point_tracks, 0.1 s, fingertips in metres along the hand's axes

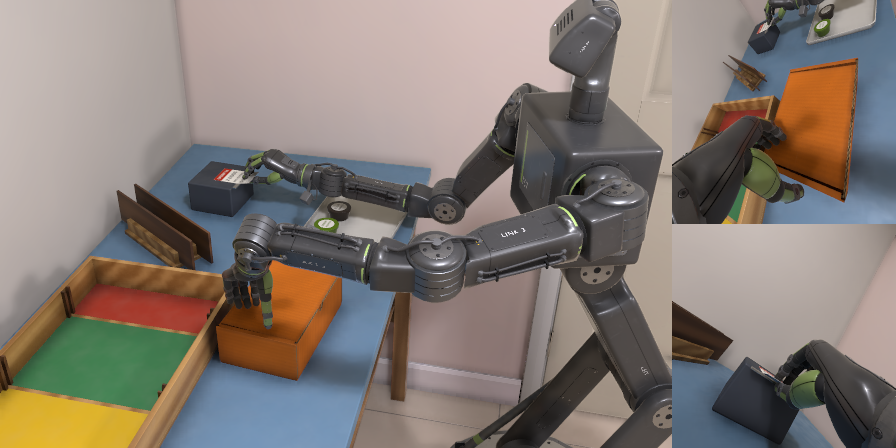R -223 -120 1955, -80 32 50, -51 -81 -30, 0, tips 15 41 123, 22 54 125, 4 54 125, -12 52 122, -28 52 109. L -142 161 1416, 8 91 41, 40 34 -85, 71, tips 15 -4 125, 21 -90 126, 4 -90 125, -13 -91 122, -28 -93 108. Base. Camera 996, -1 -86 -52
0: (284.4, 159.6, 1.894)
1: (250.6, 179.6, 1.958)
2: (246.4, 173.2, 1.952)
3 thumb: (0.015, 0.041, 0.123)
4 index: (0.022, 0.054, 0.125)
5 middle: (0.004, 0.054, 0.125)
6 ring: (-0.012, 0.052, 0.122)
7 little: (-0.028, 0.052, 0.109)
10: (250.8, 251.9, 1.367)
11: (267.0, 320.5, 1.377)
12: (251.5, 299.0, 1.455)
13 thumb: (0.015, -0.004, 0.125)
14 index: (0.021, -0.090, 0.126)
15 middle: (0.004, -0.090, 0.125)
16 ring: (-0.013, -0.091, 0.122)
17 little: (-0.028, -0.093, 0.108)
base: (0.000, 0.000, 0.000)

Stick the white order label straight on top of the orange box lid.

0: (284.4, 160.2, 1.895)
1: (250.7, 180.4, 1.958)
2: (246.4, 174.0, 1.952)
3 thumb: (0.016, 0.052, 0.119)
4 index: (0.021, 0.047, 0.122)
5 middle: (0.004, 0.050, 0.123)
6 ring: (-0.012, 0.050, 0.121)
10: (250.8, 251.8, 1.367)
11: (267.0, 320.4, 1.377)
12: (251.5, 298.9, 1.455)
13 thumb: (0.015, -0.003, 0.125)
